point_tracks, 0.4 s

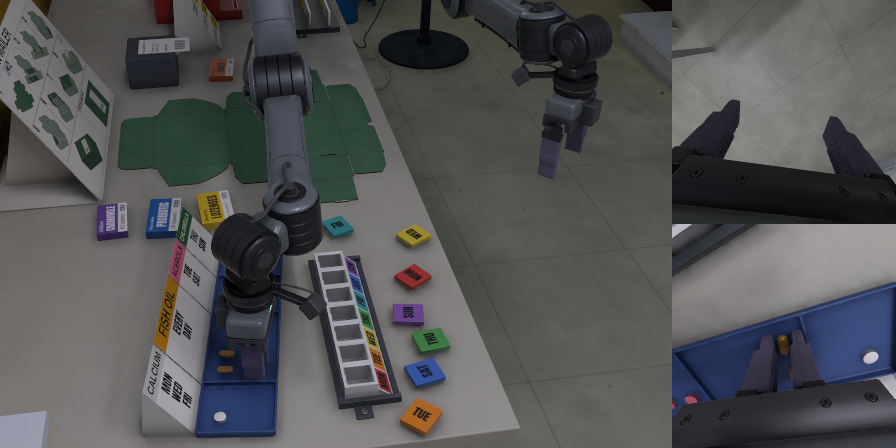R -112 197 1178, 0 81 59, -10 59 -80, 20. L 379 -113 1414, 0 81 59, 61 -47 64, 94. Base. Camera 1669, 0 -81 -59
0: (249.9, 299.0, 1.108)
1: (257.7, 353.4, 1.194)
2: (252.8, 373.8, 1.163)
10: (571.9, 91.4, 1.344)
11: (574.5, 141.9, 1.451)
12: (545.1, 170.1, 1.378)
base: (0.000, 0.000, 0.000)

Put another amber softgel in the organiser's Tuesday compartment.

0: (250.1, 298.8, 1.107)
1: (257.3, 355.6, 1.190)
2: (253.5, 371.2, 1.166)
